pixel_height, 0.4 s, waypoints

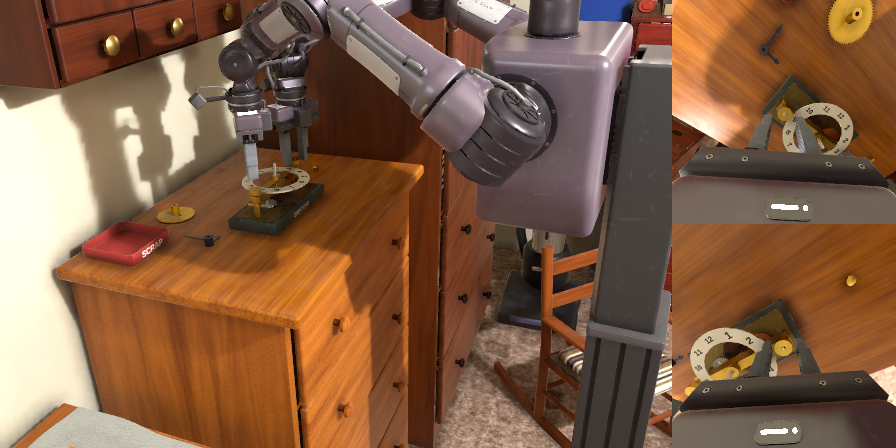R -110 485 1354, 0 100 0, 73 0 68, 34. L -182 447 1188, 0 100 0, -20 0 98, 34. Base. Camera 574, -2 43 90, 100 4 0

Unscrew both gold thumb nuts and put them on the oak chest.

R294156088500500500500 L254186088500499500500 B500500500
